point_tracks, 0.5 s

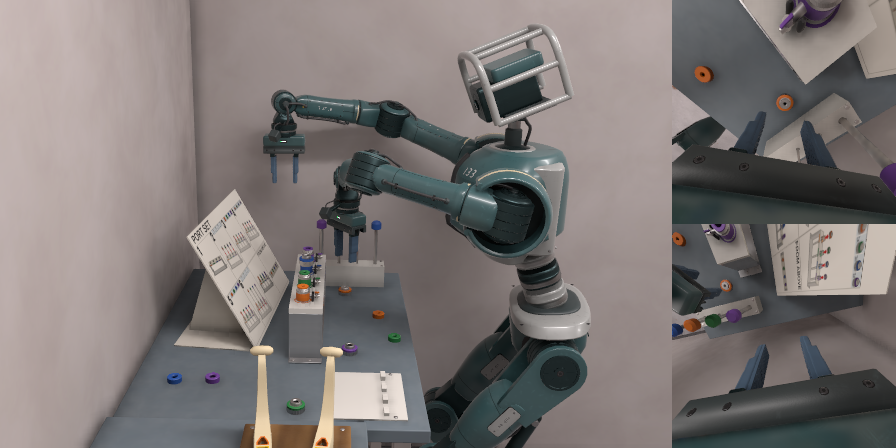R -140 -125 2015, 0 96 29, -100 -1 1, 45. L 26 81 1947, -2 95 30, -59 -25 77, 50. Base. Camera 1525, 2 -96 -29
0: (283.3, 134.0, 1.980)
1: (295.8, 177.5, 2.014)
2: (272.2, 177.3, 2.015)
10: (345.7, 210.1, 1.911)
11: (336.9, 249.9, 1.974)
12: (352.6, 257.3, 1.920)
base: (0.000, 0.000, 0.000)

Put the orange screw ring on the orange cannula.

0: (283.4, 134.0, 1.980)
1: (295.8, 177.4, 2.014)
2: (272.2, 177.3, 2.015)
10: (346.0, 226.0, 1.926)
11: (332.5, 266.7, 1.974)
12: (357.0, 270.6, 1.951)
